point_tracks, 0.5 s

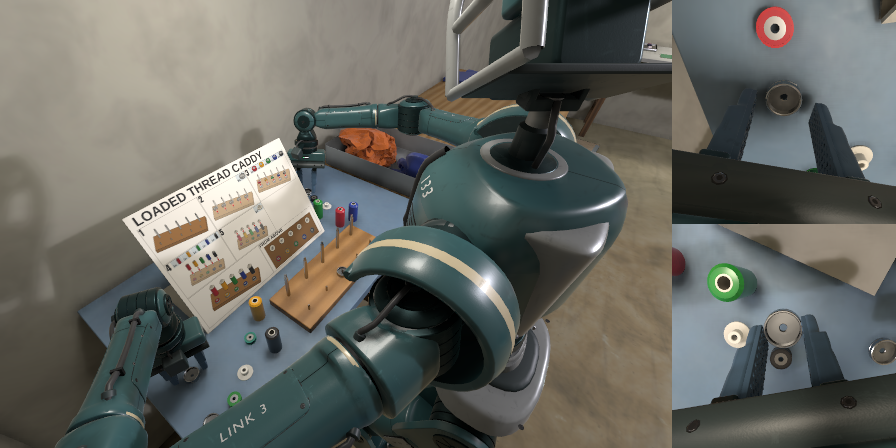R -91 -112 990, -3 89 45, -100 -3 0, 29. L -290 288 615, 0 74 67, 84 -36 40, 45. Base. Camera 656, 0 -74 -67
0: (305.5, 149.7, 0.935)
1: (313.9, 187.7, 0.990)
2: (298.4, 187.3, 0.989)
10: (165.3, 338.9, 0.535)
11: (204.0, 360.2, 0.628)
12: (170.2, 378.3, 0.602)
base: (0.000, 0.000, 0.000)

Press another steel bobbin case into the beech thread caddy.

0: (327.6, 137.9, 0.912)
1: (329.0, 178.2, 0.963)
2: (318.3, 175.5, 0.973)
10: (165.2, 338.8, 0.534)
11: (204.0, 360.1, 0.628)
12: (170.1, 378.2, 0.602)
